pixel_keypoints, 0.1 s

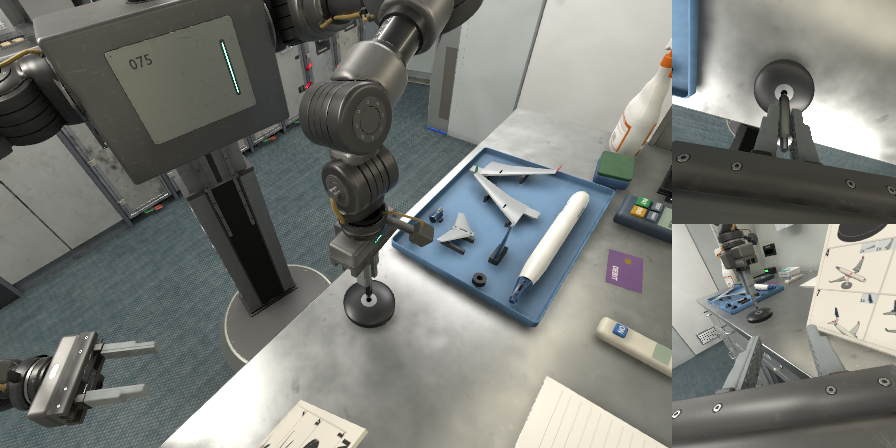R -273 205 489, 99 -9 8, 12 71 -70, 50. L 52 85 578, 11 69 72, -61 61 -50, 13. Base. Camera 574, -11 -69 -72

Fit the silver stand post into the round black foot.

R221729500315678500303751500 L527507514527584517534572506 B500500500
